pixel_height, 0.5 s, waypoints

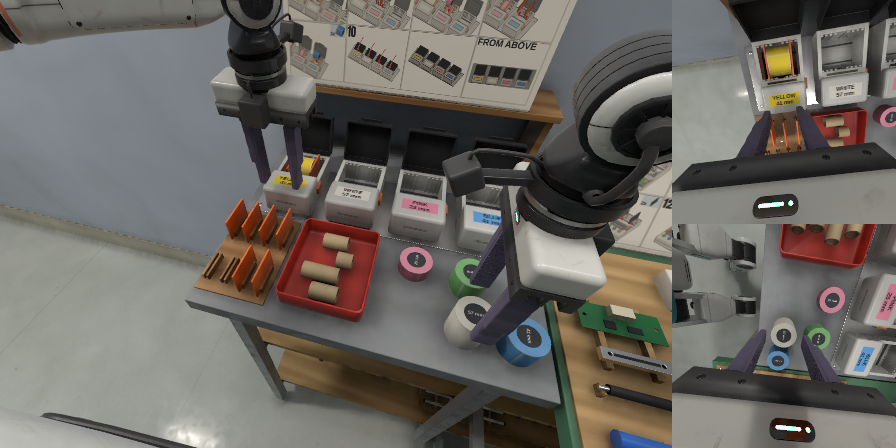R 179 347 175, 0 100 0, 27 0 96, 66. L -93 340 406, 0 100 3, 96 1 -27, 47. Base. Head 12 49. Camera 426, 0 75 66, 100 0 0

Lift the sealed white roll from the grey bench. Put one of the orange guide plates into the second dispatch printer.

R482304079500500500500 L242235079501500499468 B500500500
